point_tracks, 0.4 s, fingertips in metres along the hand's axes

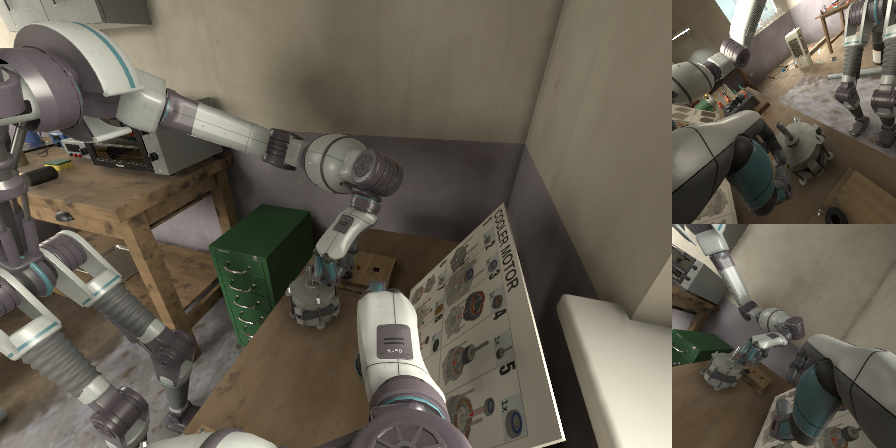R 62 164 438, 11 42 90, 7 -91 41, 19, tips 24 31 133, 25 86 135, 8 54 93. L 4 126 686, 4 86 51, 65 -41 64, 0, tips 24 -46 133, 28 -71 135, 9 -55 81. Base. Camera 535, -4 -86 -51
0: (380.6, 328.6, 0.330)
1: (377.9, 352.4, 0.430)
2: (378.3, 323.4, 0.446)
3 thumb: (0.024, 0.031, 0.133)
4 index: (0.025, 0.086, 0.135)
5 middle: (0.008, 0.054, 0.093)
10: (334.4, 234.2, 0.625)
11: (339.5, 276.8, 0.692)
12: (333.7, 281.5, 0.679)
13 thumb: (0.024, -0.046, 0.133)
14 index: (0.028, -0.071, 0.135)
15 middle: (0.009, -0.055, 0.081)
base: (0.000, 0.000, 0.000)

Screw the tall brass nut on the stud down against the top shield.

0: (380.4, 327.8, 0.330)
1: (377.8, 351.8, 0.430)
2: (378.2, 322.9, 0.447)
3 thumb: (0.024, 0.030, 0.133)
5 middle: (0.008, 0.055, 0.093)
10: (334.9, 232.9, 0.630)
11: (337.2, 274.5, 0.701)
12: (337.1, 281.1, 0.681)
13 thumb: (0.024, -0.042, 0.133)
14 index: (0.028, -0.076, 0.135)
